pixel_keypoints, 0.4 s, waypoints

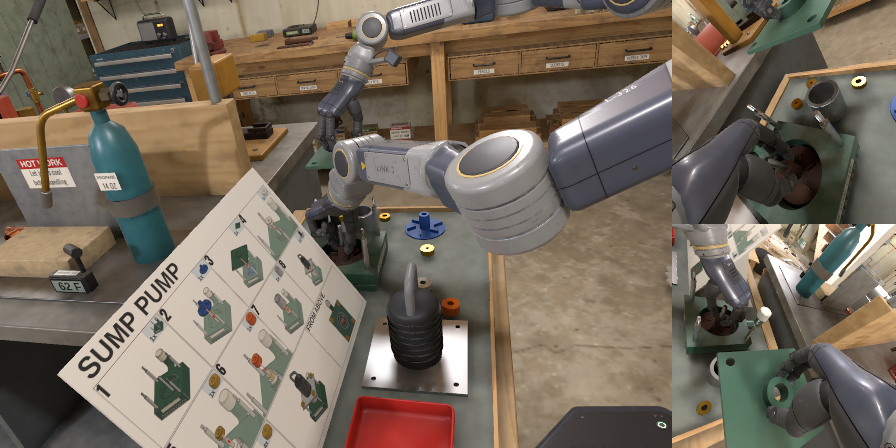R 20 -170 1040, 16 86 49, -84 38 -39, 35, tips 16 21 124, 24 71 125, 5 70 125, -10 43 56, -22 41 51. L 13 39 912, 15 86 49, 59 32 -74, 13, tips 15 -32 123, 23 -60 125, 7 -61 125, -10 -40 63, -21 -39 56. Base. Camera 546, -15 -86 -49

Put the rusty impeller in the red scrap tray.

R500295498515374495501383501t503543482i497476492m500480492r500500500l500500500 L496441496509528502503523491t502484494i498510496m500509496r500500496l500499497 B500500500
